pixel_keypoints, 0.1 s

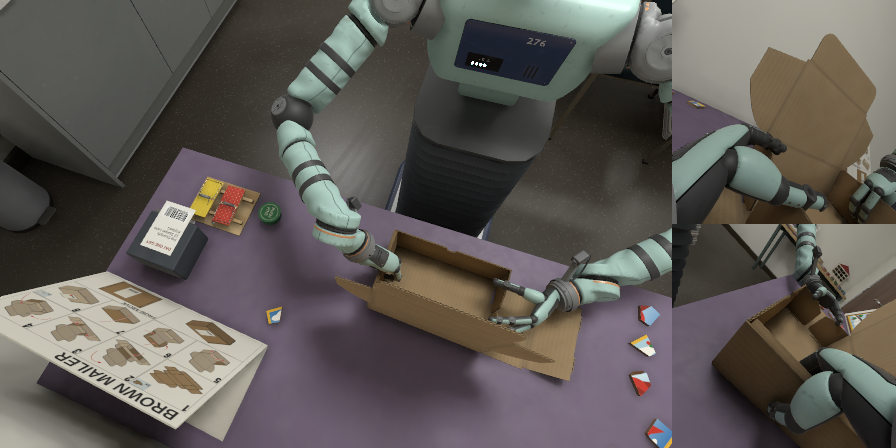R 100 98 847, 4 40 91, 91 37 -20, 7, tips 13 31 103, 18 50 104, 3 51 104. L 312 149 764, -94 -21 28, 33 -79 52, 66, tips 25 -6 107, 18 -83 106, 9 -87 105. Base. Camera 850, -6 -41 -91

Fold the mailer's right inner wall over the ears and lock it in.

R546542521541568517549573517t502514495i499492497m500497499 L723639512659583513654646511t488506499i500500500m494501500 B500500500
